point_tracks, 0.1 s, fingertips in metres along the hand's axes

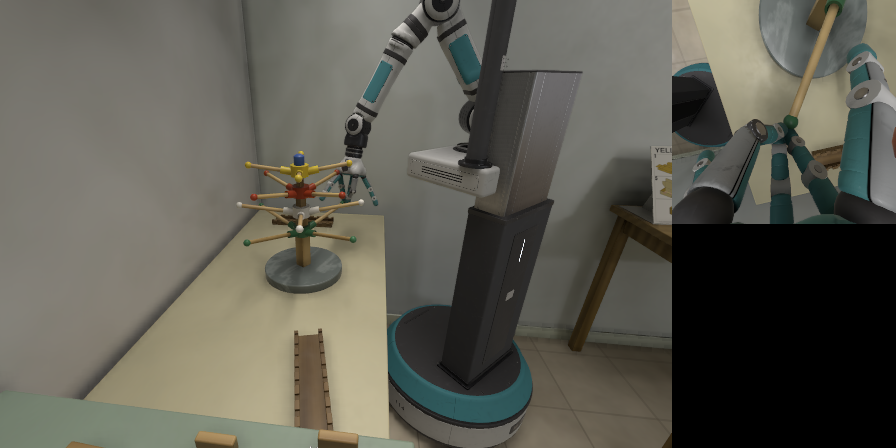R 36 -85 1134, -15 96 23, -33 -27 90, 0, tips 0 -6 145, 99 -32 139, 2 4 149, -7 -1 149, -100 -33 140. Base. Camera 576, 0 -91 -41
0: (350.9, 164.7, 1.106)
1: (346.3, 199.5, 1.125)
2: (344.3, 198.3, 1.143)
3 thumb: (0.000, -0.006, 0.145)
4 index: (0.099, -0.032, 0.139)
5 middle: (0.002, 0.004, 0.149)
6 ring: (-0.007, -0.001, 0.149)
7 little: (-0.100, -0.033, 0.140)
base: (0.000, 0.000, 0.000)

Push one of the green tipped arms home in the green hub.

0: (350.5, 164.8, 1.106)
1: (348.1, 200.8, 1.105)
2: (341.7, 197.2, 1.161)
3 thumb: (0.000, 0.024, 0.119)
4 index: (0.092, -0.030, 0.143)
5 middle: (-0.018, -0.025, 0.123)
6 ring: (0.018, -0.025, 0.123)
7 little: (-0.096, -0.031, 0.143)
